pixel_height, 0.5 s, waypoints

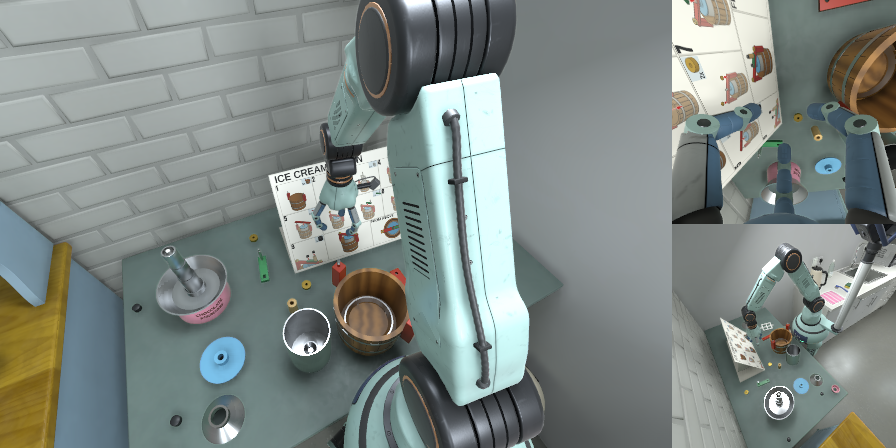R 6 597 504, -1 100 -2, -23 -2 -97, 60, tips 0 -38 146, 33 19 147, -33 19 146. Base. Camera 804, 0 77 64, 100 0 0

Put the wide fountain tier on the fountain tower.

R402216165500543498499t500500500i500500500m500500500 B500500500
